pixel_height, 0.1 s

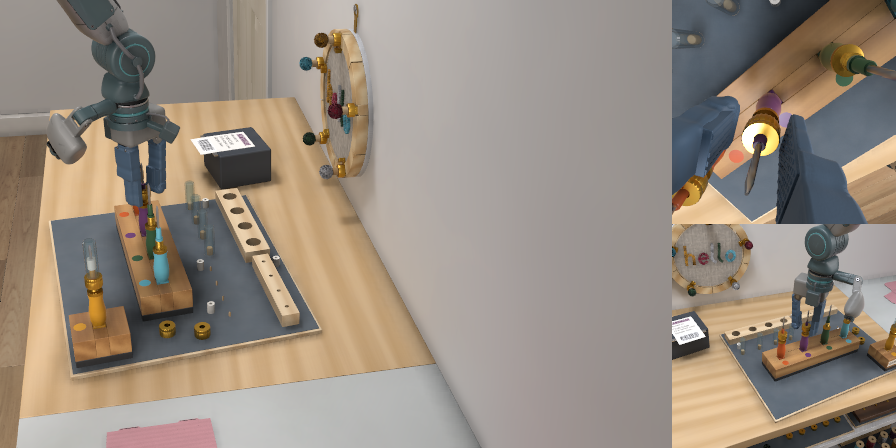R -303 689 1243, 0 100 1, -57 1 -82, 33. Base. Camera 822, 2 51 86, 100 -4 0

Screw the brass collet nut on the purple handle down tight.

R139196134499444500500 B500500500
